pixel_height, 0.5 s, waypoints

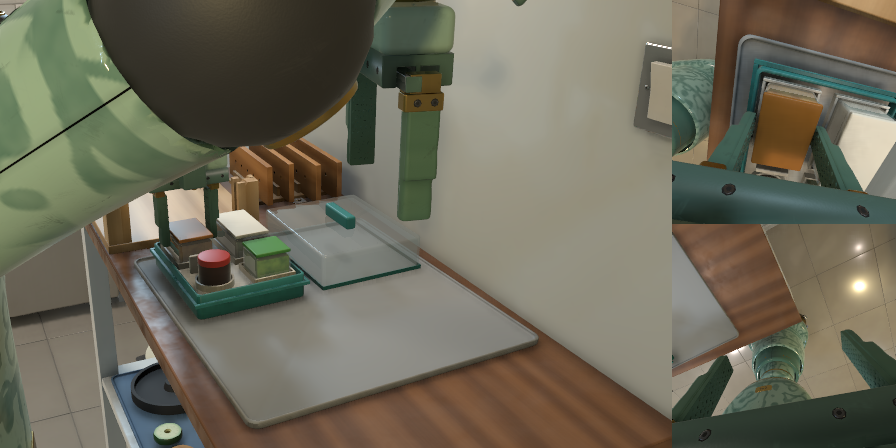R 37 181 544, 0 100 0, 26 0 -97, 110. L -201 436 1036, 1 100 -1, 88 0 48, 57. Base. Camera 503, 0 38 93, 100 -1 0

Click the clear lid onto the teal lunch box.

R384171322 L228193118500500500496
